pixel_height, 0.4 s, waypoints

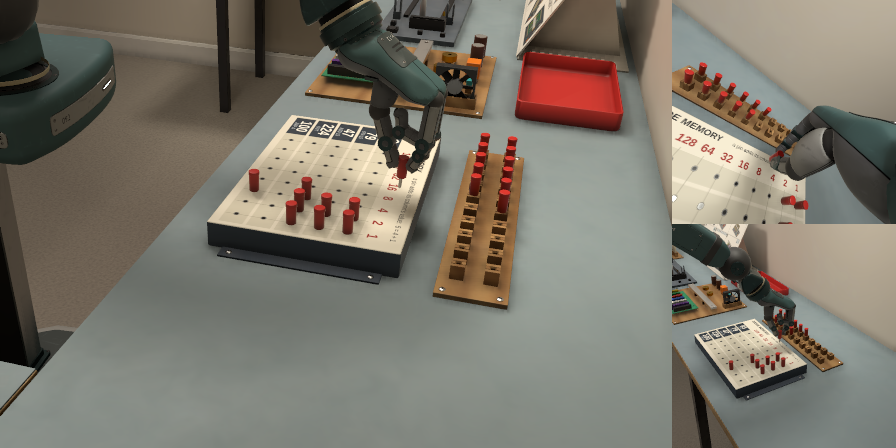R 87 364 761, 1 100 0, 89 -1 -46, 0, tips 15 37 124, 16 57 125, 7 44 66. Camera 447, 2 51 86, 100 -4 0

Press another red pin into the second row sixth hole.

R340164076500508501501t502513495i502486495m500500497
